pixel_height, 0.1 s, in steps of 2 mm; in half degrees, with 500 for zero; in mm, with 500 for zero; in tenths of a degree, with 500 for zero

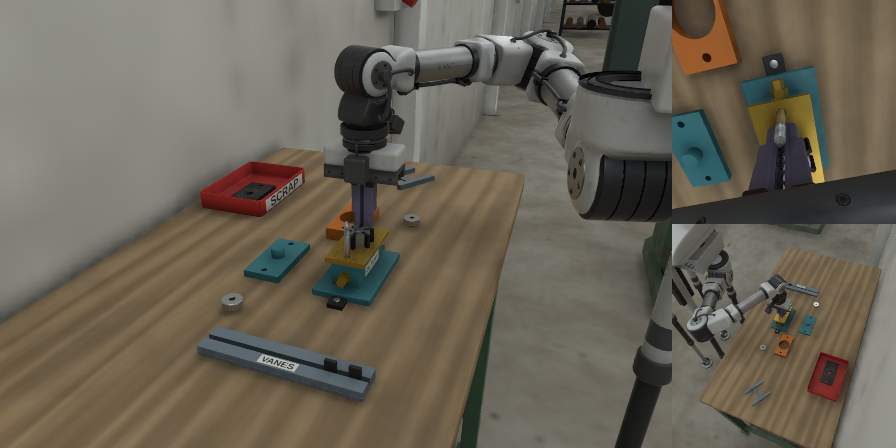R 36 355 746, 0 100 0, 93 0 -37, 4. Base. Camera 1316, -1 43 90, 100 2 0

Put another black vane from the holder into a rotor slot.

R363220481500500500511 B500500500
